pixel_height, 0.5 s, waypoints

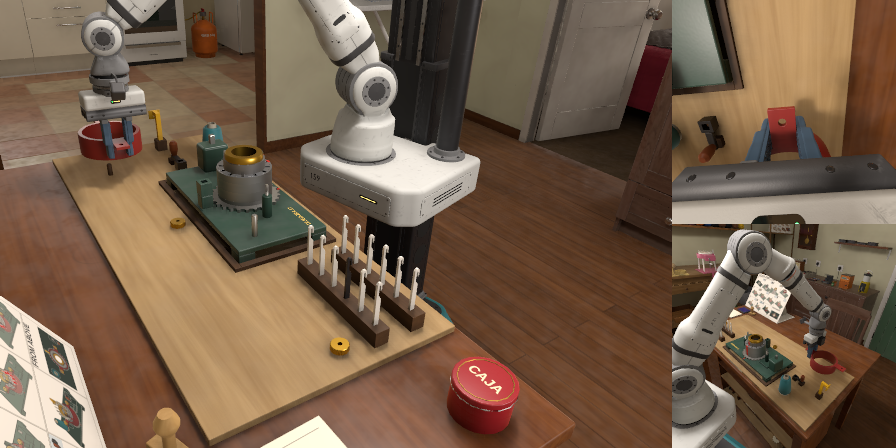R -412 441 1036, 0 100 -1, -83 -1 -56, 26. Camera 527, 3 49 87, 100 -5 0

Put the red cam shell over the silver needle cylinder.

R190133159501500500474
